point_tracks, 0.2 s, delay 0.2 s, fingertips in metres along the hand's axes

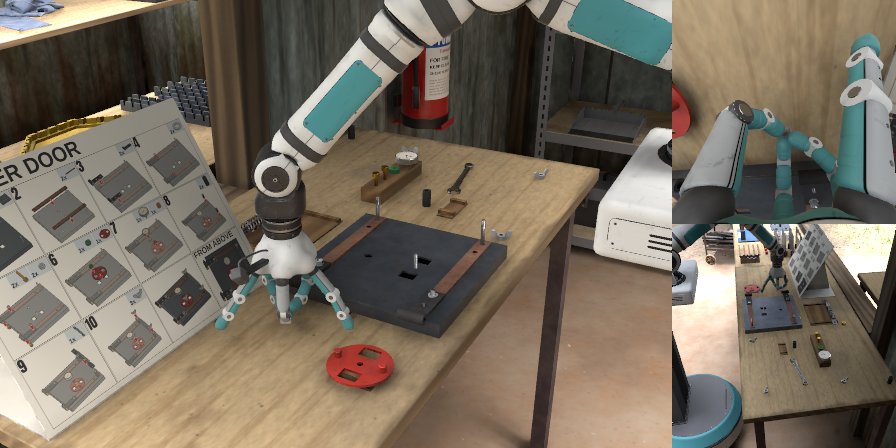R -77 145 1244, 3 90 44, 3 -44 90, 9, tips 0 -13 133, 102 -33 138, 8 10 133, -7 9 133, -97 -31 141. Base. Camera 704, -3 -90 -44
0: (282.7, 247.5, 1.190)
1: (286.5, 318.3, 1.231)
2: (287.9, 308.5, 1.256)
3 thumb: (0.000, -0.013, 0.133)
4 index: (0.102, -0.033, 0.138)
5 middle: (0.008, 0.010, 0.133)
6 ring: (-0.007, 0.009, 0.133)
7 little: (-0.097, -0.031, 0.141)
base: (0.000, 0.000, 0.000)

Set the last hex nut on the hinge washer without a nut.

0: (321.5, 227.7, 1.185)
1: (328.3, 298.2, 1.228)
2: (320.2, 291.3, 1.248)
3 thumb: (0.000, -0.011, 0.131)
5 middle: (0.006, 0.009, 0.131)
6 ring: (-0.006, 0.008, 0.132)
7 little: (-0.101, -0.033, 0.138)
